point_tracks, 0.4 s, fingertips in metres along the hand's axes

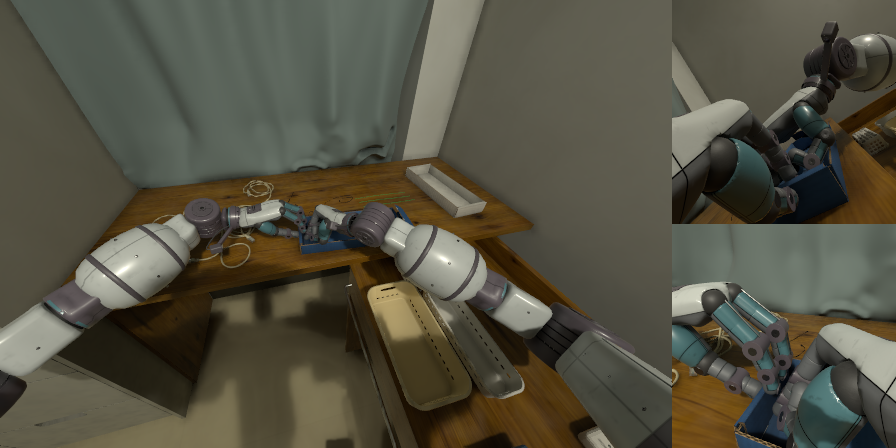R -86 40 713, -58 60 55, -26 -78 57, 0, tips 29 54 100, 26 60 154, 8 55 93. L -119 20 692, 64 44 63, -71 65 26, 9, tips 22 -44 153, 30 -72 154, 6 -76 154. Base. Head -9 40. Camera 611, 0 -77 -64
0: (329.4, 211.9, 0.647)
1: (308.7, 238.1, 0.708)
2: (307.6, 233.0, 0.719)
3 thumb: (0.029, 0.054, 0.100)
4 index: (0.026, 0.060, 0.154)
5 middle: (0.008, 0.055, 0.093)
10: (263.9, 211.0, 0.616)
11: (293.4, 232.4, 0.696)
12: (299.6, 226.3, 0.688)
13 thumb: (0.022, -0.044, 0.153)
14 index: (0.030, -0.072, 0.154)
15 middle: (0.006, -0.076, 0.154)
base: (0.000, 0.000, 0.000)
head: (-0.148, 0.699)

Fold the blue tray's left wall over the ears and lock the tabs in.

0: (326.5, 214.4, 0.647)
1: (305.8, 239.9, 0.709)
2: (304.7, 234.7, 0.720)
3 thumb: (0.029, 0.055, 0.100)
5 middle: (0.008, 0.054, 0.094)
10: (265.1, 211.1, 0.618)
11: (295.4, 231.4, 0.696)
12: (299.6, 227.2, 0.691)
13 thumb: (0.022, -0.050, 0.151)
15 middle: (0.006, -0.074, 0.154)
